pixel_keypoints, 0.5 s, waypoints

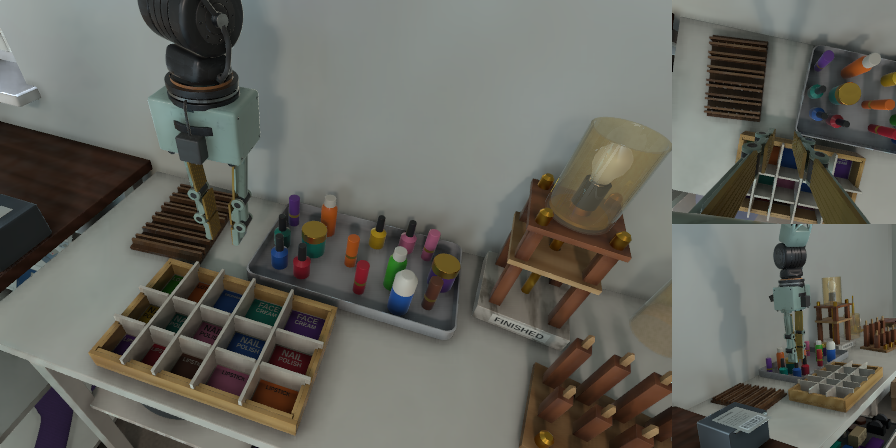R -192 4 659, -9 73 68, 97 22 -11, 35. Base. Camera 589, 9 -74 -67

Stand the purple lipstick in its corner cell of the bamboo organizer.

R457356687445429669471435674 B500500500
